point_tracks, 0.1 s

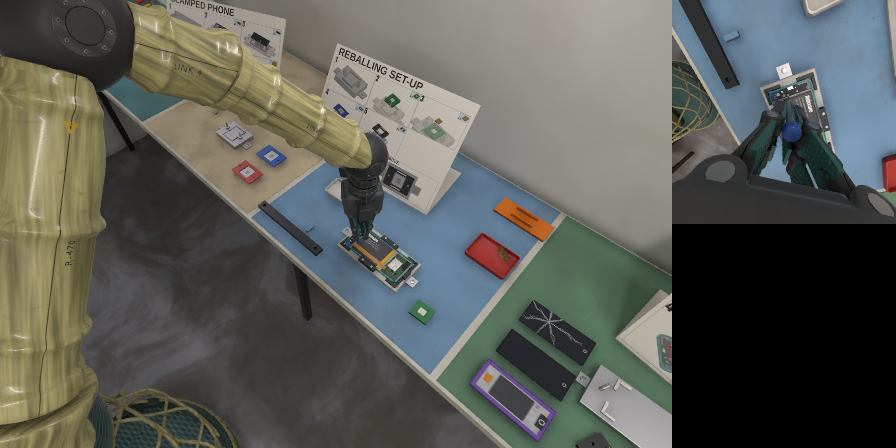R 54 9 930, 0 58 81, 99 -14 9, 8. Base. Camera 856, -1 -58 -81
0: (361.0, 193.8, 0.833)
1: (352.5, 227.8, 0.929)
2: (364.4, 226.1, 0.932)
base: (0.000, 0.000, 0.000)

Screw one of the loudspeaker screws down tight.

0: (358.7, 193.5, 0.834)
1: (351.0, 227.0, 0.931)
2: (362.6, 226.9, 0.931)
